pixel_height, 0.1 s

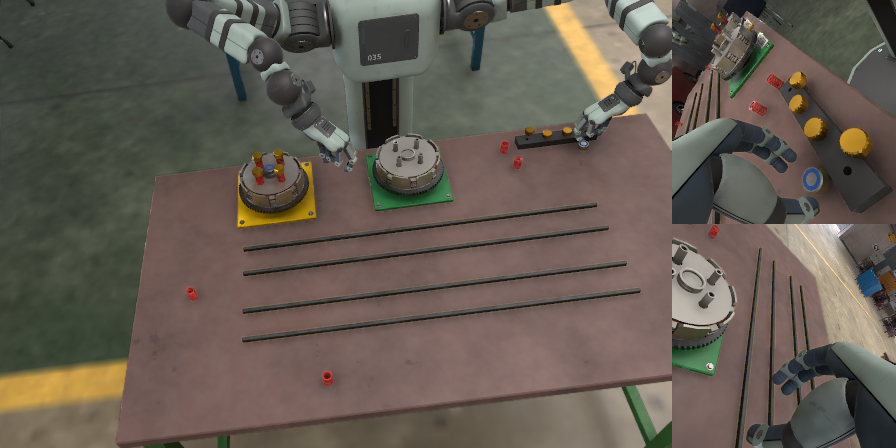R -76 881 883, 0 100 -4, 89 -2 -46, 40, tips 13 13 105, 20 65 105, 5 65 105, -9 34 55. L 536 1006 1051, 0 100 0, 98 0 20, 35, tips 13 -16 105, 20 -63 105, 5 -63 105, -8 -34 55. Base. Camera 1052, -7 78 63, 100 9 0

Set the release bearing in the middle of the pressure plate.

R316171173500516500500t500500500i500500500m500500500r500500500 L589133046500500500501t500500500i500500500m500500500r500500499
